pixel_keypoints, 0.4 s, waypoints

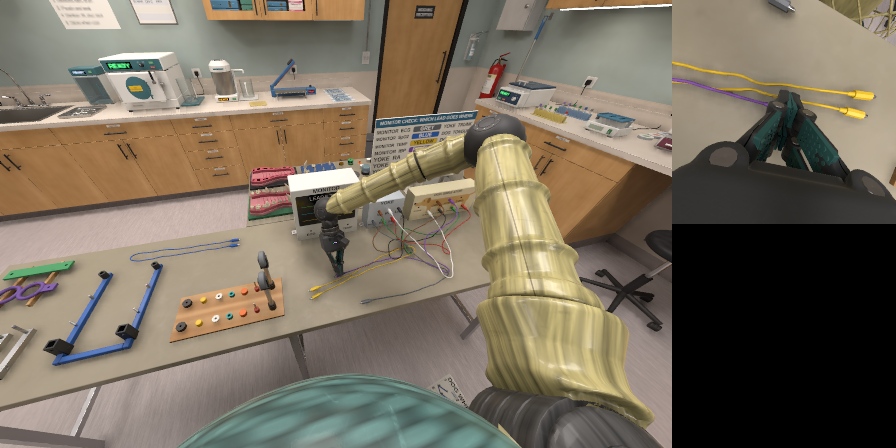R 8 168 834, 17 94 30, -92 26 -28, 0. Base. Head -16 42. Camera 1515, 0 -74 -67

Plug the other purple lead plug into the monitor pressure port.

R494516495508556503493564489 B500500500 E501500
